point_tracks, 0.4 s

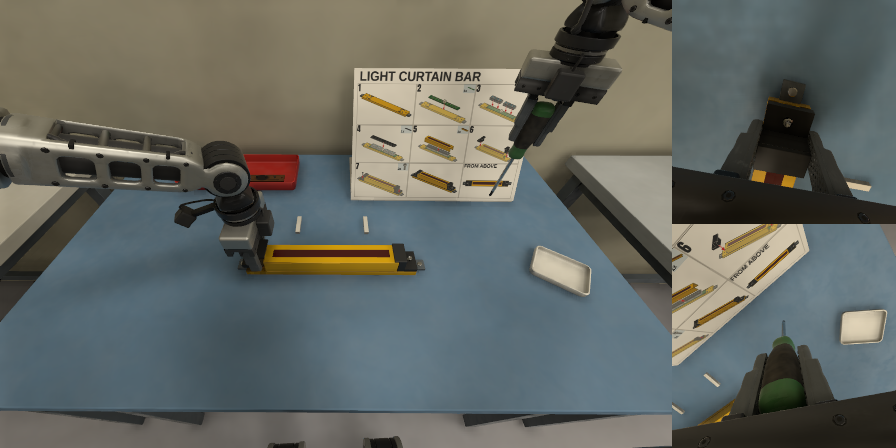R 341 -158 460, 0 66 75, 89 34 -29, 29. L -156 61 517, 0 66 75, 0 -75 66, 44. Base. Head -2 49. Camera 468, 0 -66 -75
0: (572.6, 57.4, 0.370)
1: (511.0, 131.2, 0.467)
2: (541.4, 137.6, 0.453)
10: (240.7, 212.0, 0.426)
11: (260.3, 240.7, 0.538)
12: (253.9, 267.1, 0.496)
base: (0.000, 0.000, 0.000)
head: (-0.042, 0.850)

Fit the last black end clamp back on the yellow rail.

0: (572.8, 57.0, 0.370)
1: (514.0, 131.5, 0.465)
2: (538.5, 136.7, 0.454)
10: (242.6, 213.7, 0.429)
11: (261.3, 243.8, 0.537)
12: (256.0, 266.0, 0.501)
